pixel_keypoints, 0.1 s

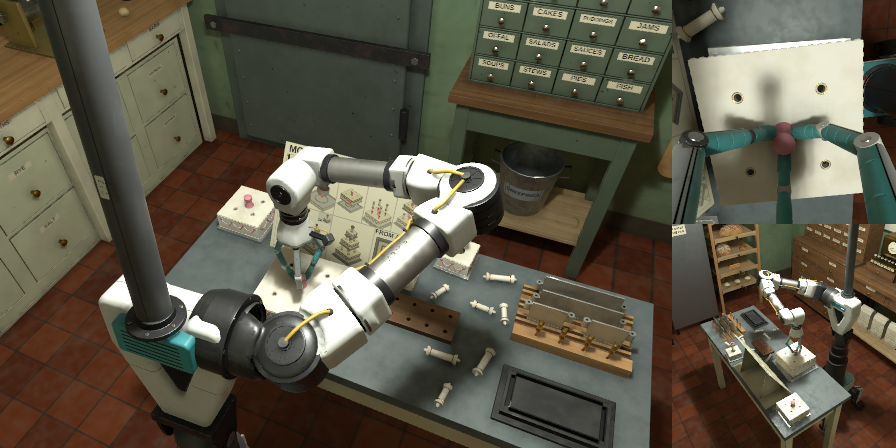R -83 129 1257, 3 71 70, -85 39 -36, 18, tips 0 -15 199, 13 8 199, -14 8 200. Base. Camera 1098, -3 -71 -70

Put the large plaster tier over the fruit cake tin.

R460529501468577498460583503t500510497i486493495m514491494 B500500500
